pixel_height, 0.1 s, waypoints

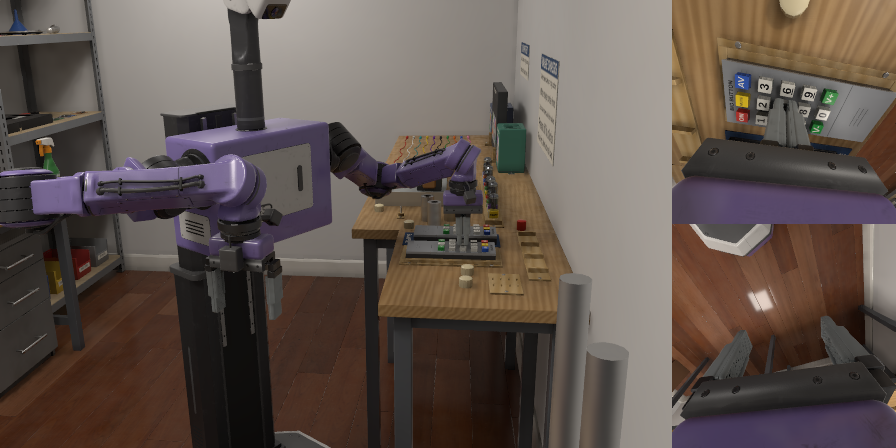R -163 448 1041, 0 100 0, 94 0 -35, 94. L 302 538 1635, 2 100 0, -98 2 18, 5. Base. Camera 589, -1 29 96, 100 3 0

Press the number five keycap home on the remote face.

R248305142500500500500 L462231071500500502502 B500500500
